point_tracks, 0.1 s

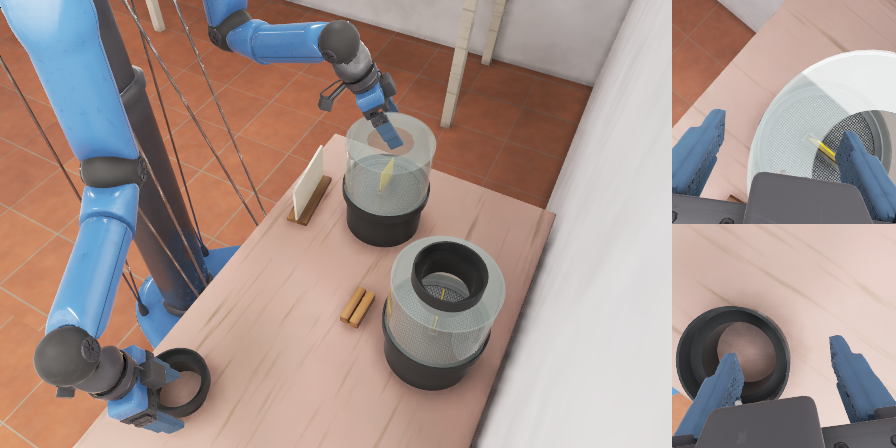R -267 284 830, 33 52 78, 27 75 -61, 74. L 118 -206 1079, 50 54 67, 2 77 -63, 94. Base. Camera 1728, 0 -63 -77
0: (120.3, 378.2, 0.736)
1: (167.5, 372.6, 0.859)
2: (171.7, 428.3, 0.802)
10: (364.9, 82.9, 0.999)
11: (393.9, 142.8, 1.043)
12: (389.2, 107.3, 1.116)
base: (0.000, 0.000, 0.000)

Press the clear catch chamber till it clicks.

0: (120.3, 378.2, 0.736)
1: (167.5, 372.7, 0.859)
2: (171.7, 428.3, 0.802)
10: (365.6, 70.6, 0.976)
11: (395.3, 132.4, 1.020)
12: (390.4, 96.9, 1.092)
